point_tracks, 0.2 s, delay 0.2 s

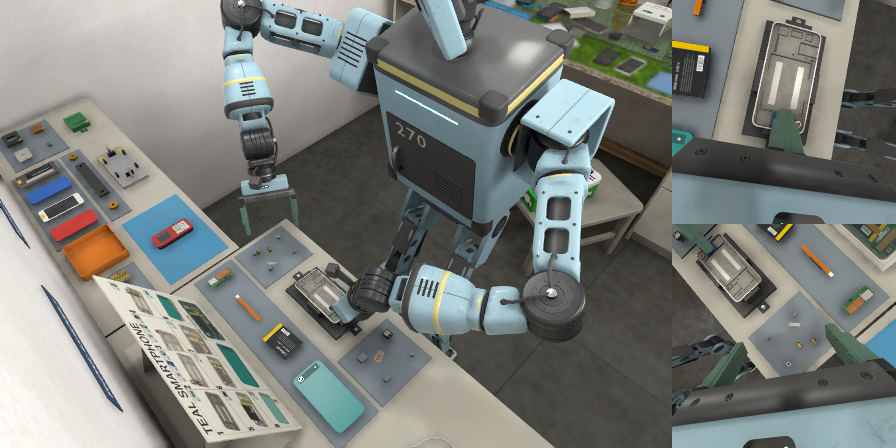R -161 4 1184, 13 94 32, -98 18 -12, 110. L 16 192 1095, -30 31 90, 74 -52 43, 0. Base. Camera 1845, -4 -66 -75
0: (262.7, 178.4, 1.145)
1: (296.6, 219.9, 1.192)
2: (245.4, 229.1, 1.176)
10: (359.9, 296.4, 0.987)
11: (345.0, 302.8, 1.099)
12: (338.7, 307.9, 1.091)
base: (0.000, 0.000, 0.000)

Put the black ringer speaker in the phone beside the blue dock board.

0: (262.6, 178.5, 1.145)
1: (296.6, 220.1, 1.192)
2: (245.4, 229.2, 1.176)
10: (359.9, 294.3, 0.981)
11: (344.9, 300.9, 1.093)
12: (338.6, 306.1, 1.085)
